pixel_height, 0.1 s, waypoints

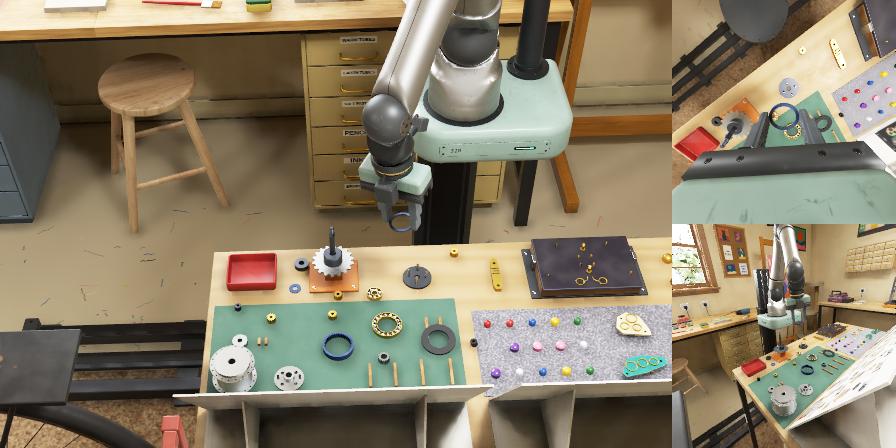R 80 1108 1105, 12 99 3, 88 -9 -47, 43. Base. Camera 1266, -2 71 70, 100 3 0

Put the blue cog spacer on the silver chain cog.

R384214163498487503494
